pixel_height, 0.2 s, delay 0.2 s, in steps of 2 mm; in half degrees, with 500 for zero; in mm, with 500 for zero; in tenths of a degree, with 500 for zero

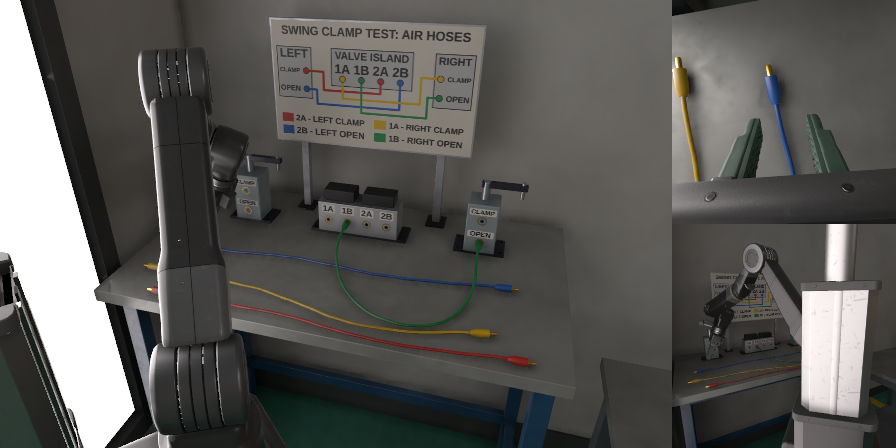R -323 634 1146, -39 91 16, 38 0 93, 38. Base. Camera 1562, -1 49 87, 100 2 0

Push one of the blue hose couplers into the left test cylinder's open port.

R195226456500491500497 B500500500
